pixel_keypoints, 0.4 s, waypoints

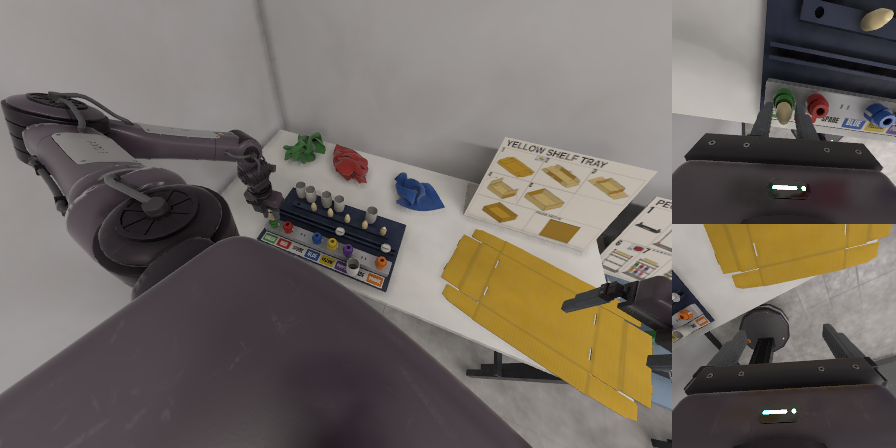R 449 176 364, 0 54 84, 72 58 -38, 110. L -226 -29 787, 0 54 84, 95 27 -17, 31. Base. Head 44 57. Camera 1541, 0 -54 -84

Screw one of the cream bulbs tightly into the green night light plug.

R870639499729617499825709499 L426453499438487503433485495 B500500500 E499500
